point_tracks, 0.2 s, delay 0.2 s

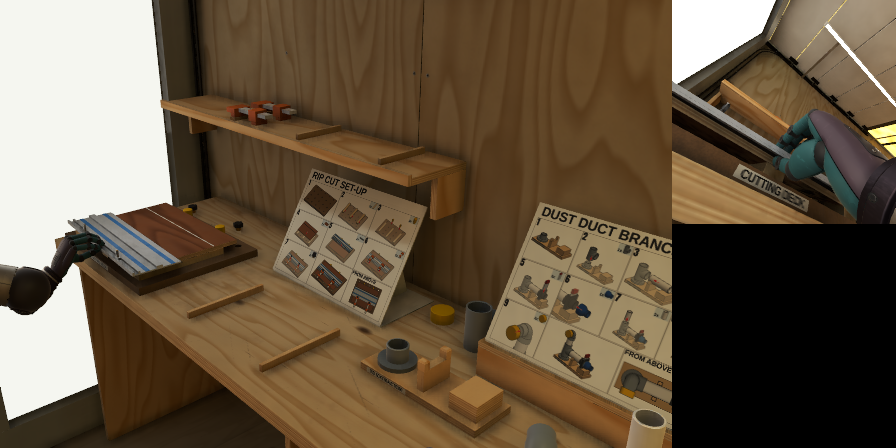R -673 56 1887, 76 -18 63, 5 -94 -33, 8, tips 15 31 125, 20 54 126, 4 54 126, -13 55 123, -27 50 110. Base. Camera 811, -1 -93 -37
0: (52.2, 251.6, 1.811)
1: (96.1, 247.4, 1.892)
2: (95.4, 238.2, 1.882)
3: (0.015, 0.031, 0.125)
4: (0.020, 0.054, 0.126)
5: (0.004, 0.054, 0.126)
6: (-0.013, 0.055, 0.123)
7: (-0.027, 0.050, 0.110)
base: (0.000, 0.000, 0.000)

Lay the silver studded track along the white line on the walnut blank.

0: (52.4, 252.2, 1.812)
1: (96.5, 251.5, 1.896)
2: (95.4, 235.1, 1.880)
3: (0.014, 0.025, 0.125)
4: (0.020, 0.070, 0.125)
5: (0.004, 0.068, 0.125)
6: (-0.013, 0.069, 0.122)
7: (-0.027, 0.073, 0.109)
